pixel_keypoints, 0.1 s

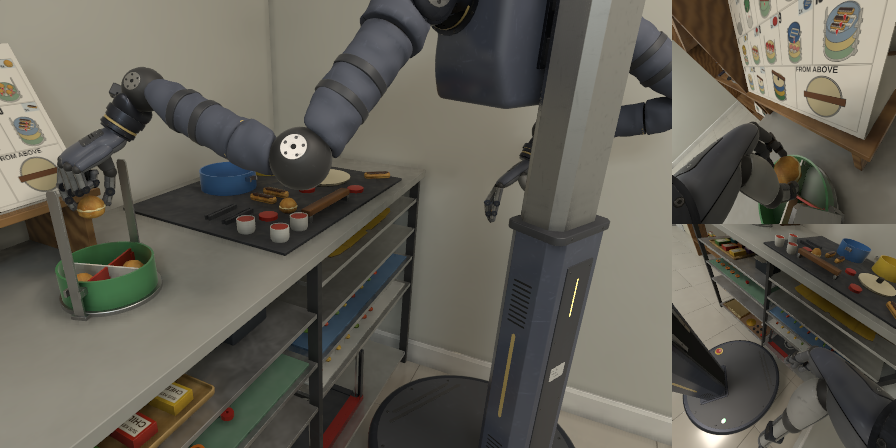R 456 -25 1213, 15 99 3, -97 14 19, 96, tips 15 -12 123, 21 106 124, 4 106 125, -13 107 122, -28 104 102. L -437 -41 846, -11 89 45, 80 -19 58, 23, tips 14 -19 125, 15 -71 125, 7 -44 66, -10 -42 59, -22 -40 54. Base. Camera 1253, 0 -92 -39

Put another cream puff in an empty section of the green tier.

R671414500t500500500i500500500m500500500r500500500l500500500 L252410525268500518251505528t500493499i502508499m500500500r500501501l500500500 B500500500
